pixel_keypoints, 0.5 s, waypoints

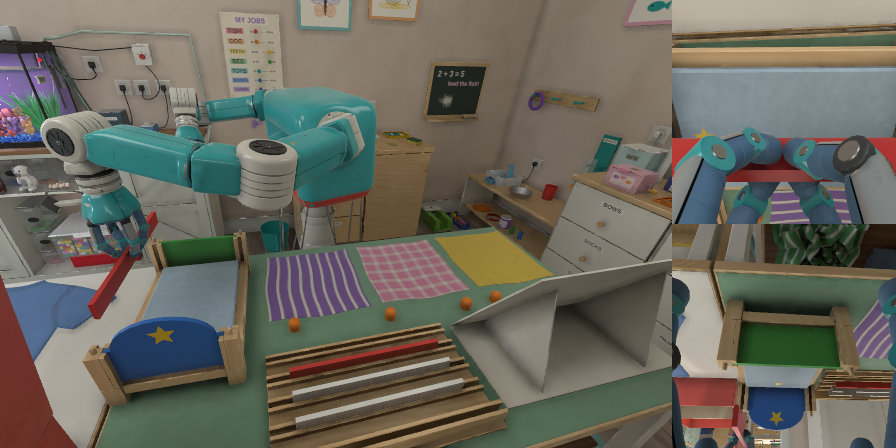R -418 -155 894, 15 99 -5, 86 -15 -49, 126, tips 0 -73 123, 72 0 123, 0 72 123, -72 0 123. L -392 49 581, 2 87 50, -83 -26 49, 7, tips 0 9 122, 11 0 122, 0 -11 122, -11 0 123. Base. Camera 546, 3 -87 -50

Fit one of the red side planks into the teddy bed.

R352360499 L266483529287561522292566528t500469472i459500450m499542448r544500448 B500500500
